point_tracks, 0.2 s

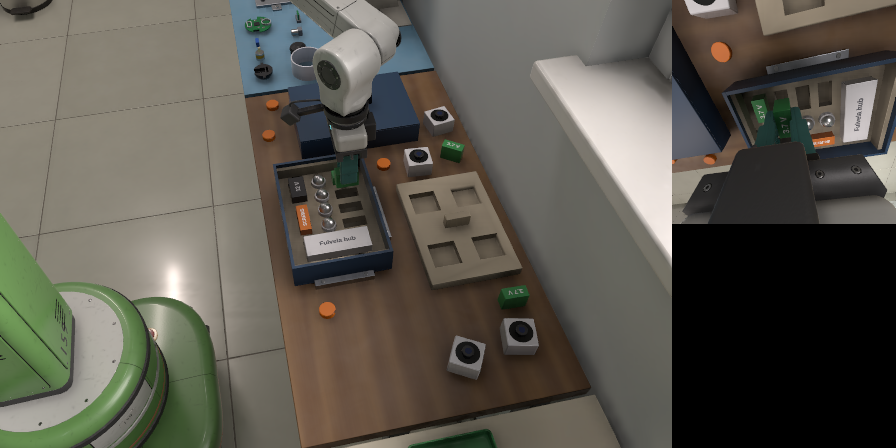R 19 -92 1027, 3 62 78, 18 77 -61, 19. Base. Camera 832, -2 -62 -78
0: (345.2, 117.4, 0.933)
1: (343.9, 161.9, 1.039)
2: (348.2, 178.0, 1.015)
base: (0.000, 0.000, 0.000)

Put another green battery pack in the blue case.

0: (345.2, 124.8, 0.947)
1: (344.9, 171.8, 1.047)
2: (347.2, 180.0, 1.035)
